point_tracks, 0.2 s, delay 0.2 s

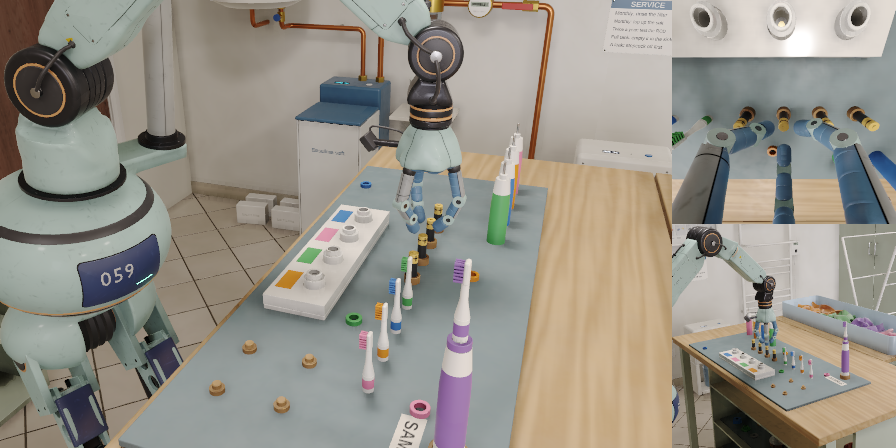R 133 -6 943, 0 90 43, 77 -28 58, 26, tips 0 -21 146, 19 11 147, -18 11 147. Base. Camera 486, 0 -90 -43
0: (428.0, 143.1, 0.891)
1: (412.6, 223.4, 0.930)
2: (433.5, 214.9, 0.956)
3: (0.000, -0.021, 0.146)
4: (0.019, 0.011, 0.147)
5: (-0.018, 0.011, 0.147)
base: (0.000, 0.000, 0.000)

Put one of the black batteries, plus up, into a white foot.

0: (426.5, 157.9, 0.901)
1: (412.8, 236.1, 0.941)
2: (430.7, 228.5, 0.964)
3: (0.000, -0.017, 0.146)
4: (0.014, 0.008, 0.147)
5: (-0.013, 0.008, 0.147)
